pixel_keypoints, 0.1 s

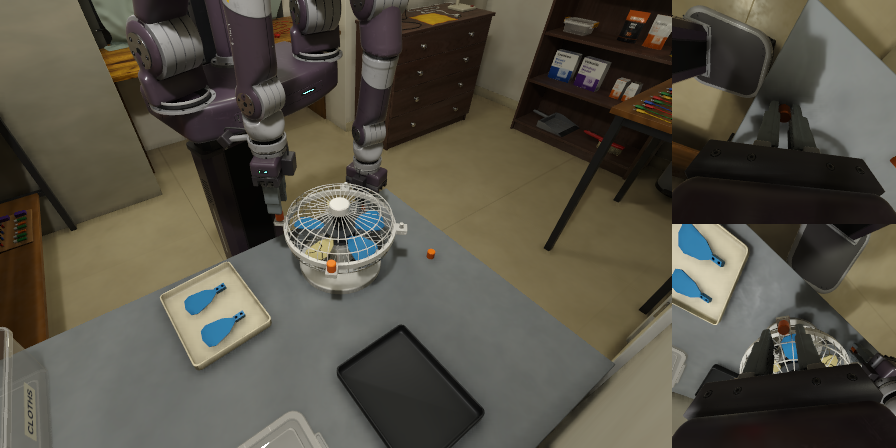R -122 -46 737, 1 73 68, 12 -68 73, 32. L 78 -50 967, 1 73 68, 82 38 -42, 17. Base. Camera 632, -2 -74 -68

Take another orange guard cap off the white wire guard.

R433390501438477500444454500 L530417500535477497520466503
